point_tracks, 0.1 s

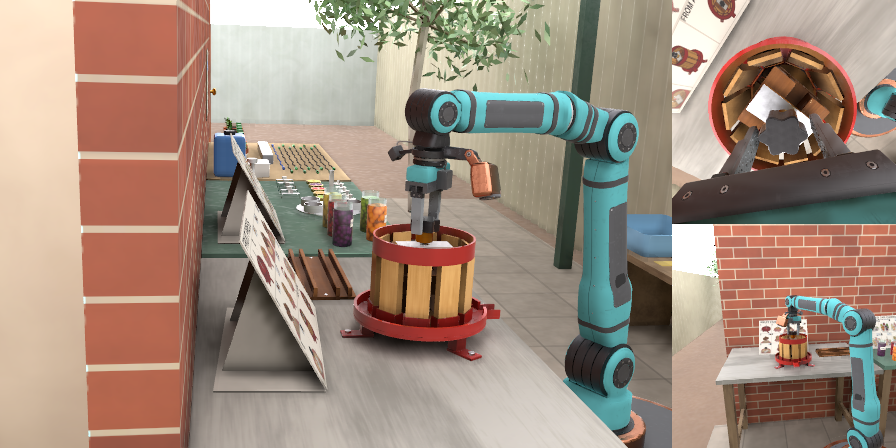R 177 1 1601, -4 97 24, 50 -18 85, 68. Camera 594, 4 -97 -23
0: (428.1, 163.7, 1.573)
1: (414.9, 227.5, 1.564)
2: (432.9, 219.3, 1.638)

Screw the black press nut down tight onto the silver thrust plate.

0: (427.9, 163.9, 1.573)
1: (422.0, 228.6, 1.559)
2: (425.8, 218.7, 1.643)
